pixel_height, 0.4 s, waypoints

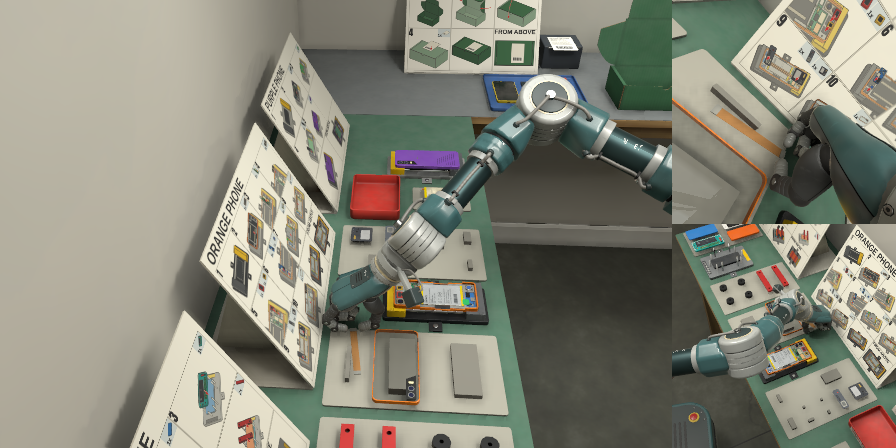R 15 836 822, 0 100 7, -100 0 -5, 8, tips 18 31 107, 18 64 108, 6 43 74, -10 40 66, -21 39 60. Base. Camera 833, -1 59 81, 100 2 0

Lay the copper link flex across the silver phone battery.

R352329000500500500492t500505500i500493500m501500500r500500500l500500500 B500500500
